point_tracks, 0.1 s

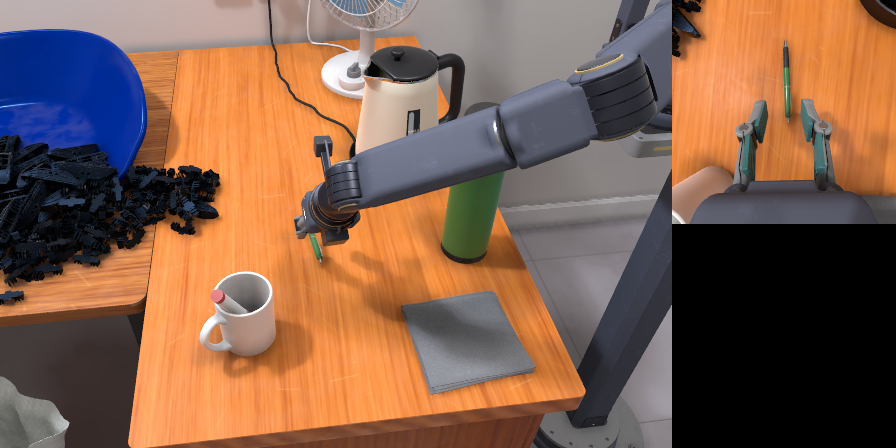R -29 5 955, -19 22 96, 97 -13 22, 40. Camera 727, 0 -73 -68
0: (330.8, 207.4, 0.840)
1: (297.9, 229.0, 0.948)
2: (335.1, 224.0, 0.962)

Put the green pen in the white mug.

0: (327.8, 212.2, 0.853)
1: (298.4, 233.8, 0.963)
2: (335.0, 226.9, 0.974)
